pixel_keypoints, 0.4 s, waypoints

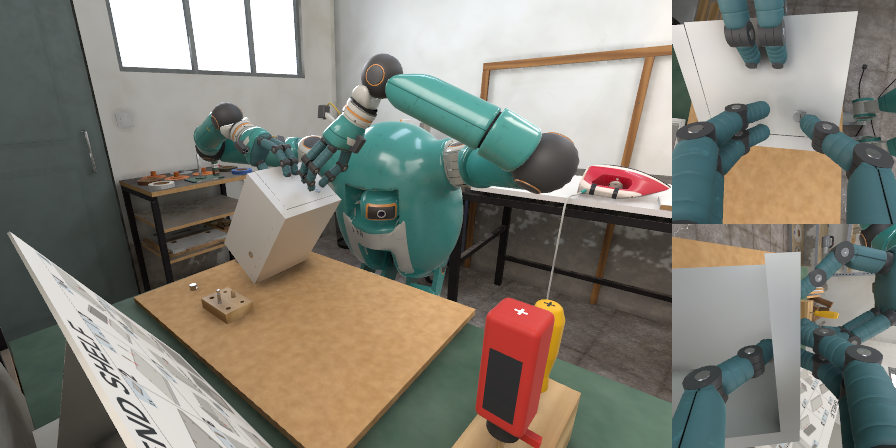R -105 -103 758, 66 65 -38, 36 -72 -60, 11, tips 0 -14 144, 12 14 146, -12 14 146. L -39 -90 728, -51 70 50, 63 -9 77, 26, tips 0 23 146, 12 -20 147, -12 -20 147. Base. Camera 391, -3 -95 -32

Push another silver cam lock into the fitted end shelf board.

R458380389482462431487455436t500529484i500477489m500477489 L568330306520415329509412211t500527499i500472499m500472499 B500500500
